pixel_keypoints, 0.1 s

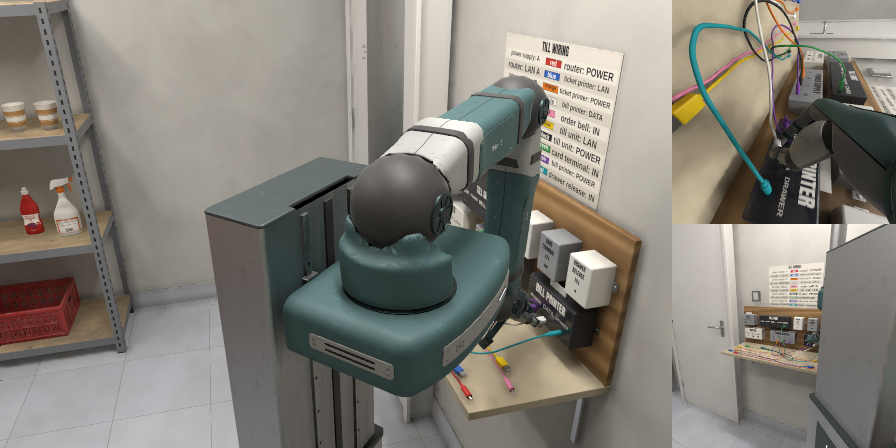R 432 205 1197, 77 52 38, -11 -47 88, 1, tips 17 37 124, 16 60 126, 7 45 63. Base. Camera 1664, -3 -91 -41

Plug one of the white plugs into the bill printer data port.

R666601501704642502701636498t503535481i508462478m500500500
